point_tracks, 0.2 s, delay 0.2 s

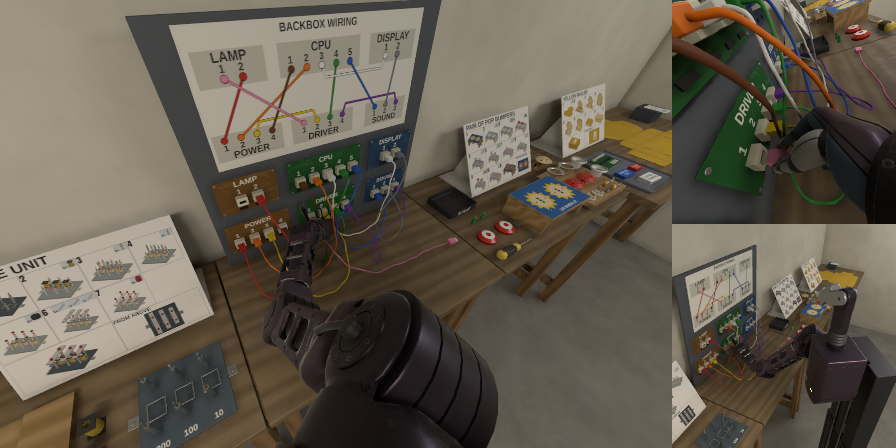R -65 -7 894, -42 -11 90, 91 -4 42, 7, tips 6 24 106, 13 49 107, 5 38 53, -8 36 47, -19 35 43. Base. Head -65 43. Camera 1578, 0 -73 -68
0: (330.0, 225.4, 0.786)
1: (311.3, 221.1, 0.889)
2: (319.1, 220.8, 0.900)
3: (0.006, 0.024, 0.106)
4: (0.013, 0.049, 0.107)
5: (0.005, 0.038, 0.053)
6: (-0.008, 0.036, 0.047)
7: (-0.019, 0.035, 0.043)
base: (0.000, 0.000, 0.000)
head: (-1.131, 0.752)

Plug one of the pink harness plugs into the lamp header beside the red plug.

0: (330.5, 224.9, 0.787)
1: (313.0, 221.1, 0.892)
2: (318.7, 220.9, 0.900)
3: (0.013, 0.047, 0.100)
4: (0.016, 0.031, 0.101)
6: (-0.009, 0.036, 0.046)
7: (-0.018, 0.035, 0.043)
